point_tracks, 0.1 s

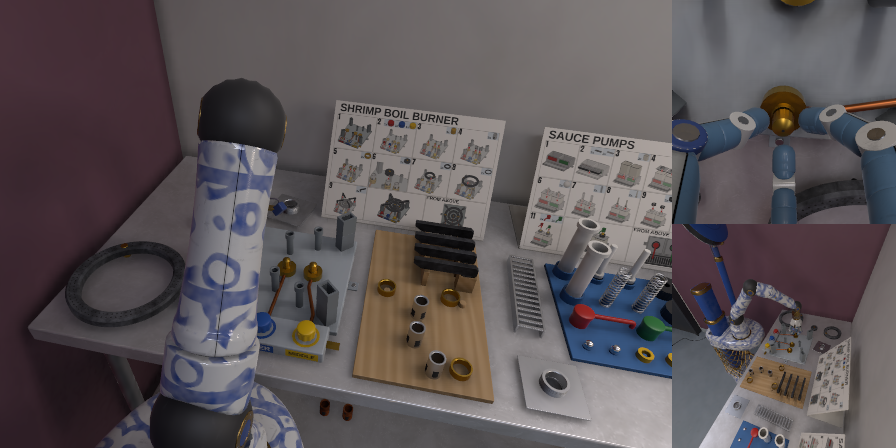R -208 50 939, -5 78 63, -57 49 -66, 25, tips 0 -21 146, 18 11 147, -18 10 146. Base. Camera 701, 6 -78 -62
0: (234.4, 201.4, 0.864)
1: (247.1, 240.6, 0.954)
2: (232.1, 251.5, 0.924)
3: (0.000, -0.021, 0.146)
4: (0.018, 0.011, 0.147)
5: (-0.018, 0.010, 0.146)
base: (0.000, 0.000, 0.000)

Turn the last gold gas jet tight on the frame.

0: (234.6, 203.2, 0.866)
1: (242.6, 240.5, 0.959)
2: (237.0, 254.4, 0.924)
3: (0.000, -0.020, 0.146)
5: (-0.017, 0.010, 0.146)
